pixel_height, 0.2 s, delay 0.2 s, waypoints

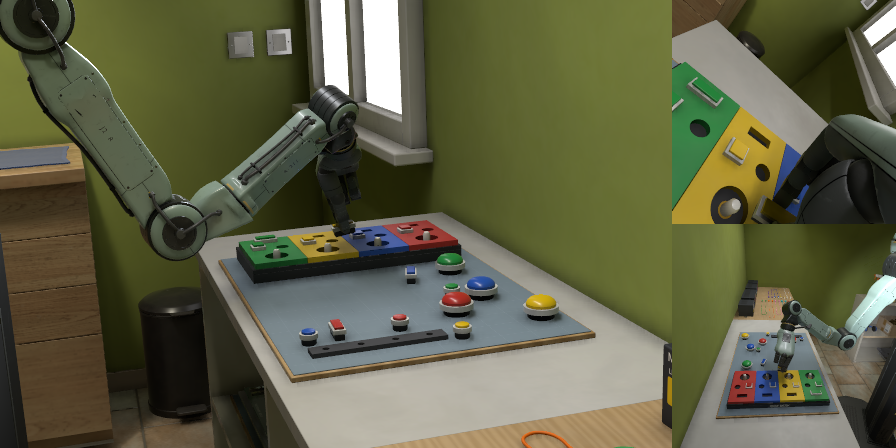R -12 468 1949, 17 99 2, -12 0 99, 7, tips 19 37 149, 21 72 150, 9 54 76, -14 51 67. Base. Camera 572, -1 24 97, 100 5 0

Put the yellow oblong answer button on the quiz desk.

R316213100500483499493t501513497i502488496m500500500r500500500 B500500500
